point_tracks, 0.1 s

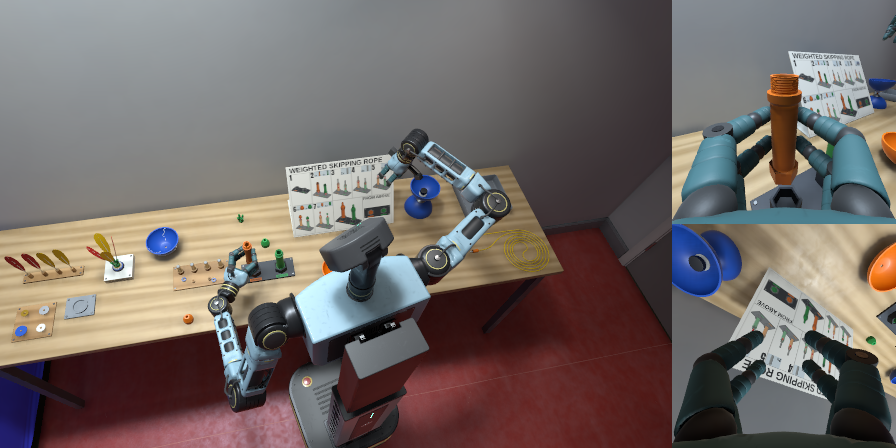R 197 -173 1578, -23 37 90, -69 59 -41, 42, tips 19 -29 131, 19 29 131, -19 29 131, -19 -29 131. L -309 102 1560, 31 -79 53, 95 28 -14, 20, tips 19 18 130, 19 -18 131, -19 -18 131, -19 18 131. Base. Camera 1541, 4 -54 -84
0: (402.2, 157.8, 1.469)
1: (395.5, 169.9, 1.590)
2: (384.4, 179.3, 1.565)
3: (0.019, -0.029, 0.131)
4: (0.019, 0.029, 0.131)
5: (-0.019, 0.029, 0.131)
6: (-0.019, -0.029, 0.131)
10: (232.8, 280.9, 1.497)
11: (252.8, 253.4, 1.557)
12: (242.4, 250.1, 1.563)
13: (0.019, 0.018, 0.130)
14: (0.019, -0.018, 0.131)
15: (-0.019, -0.018, 0.131)
16: (-0.019, 0.018, 0.131)
base: (0.000, 0.000, 0.000)

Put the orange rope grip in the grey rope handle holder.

0: (401.7, 157.7, 1.469)
1: (395.1, 169.9, 1.590)
2: (384.0, 179.3, 1.565)
10: (233.0, 281.3, 1.501)
11: (250.9, 253.3, 1.563)
12: (244.5, 251.2, 1.566)
13: (0.019, -0.005, 0.119)
14: (0.019, 0.019, 0.108)
15: (-0.019, 0.019, 0.108)
16: (-0.019, -0.018, 0.108)
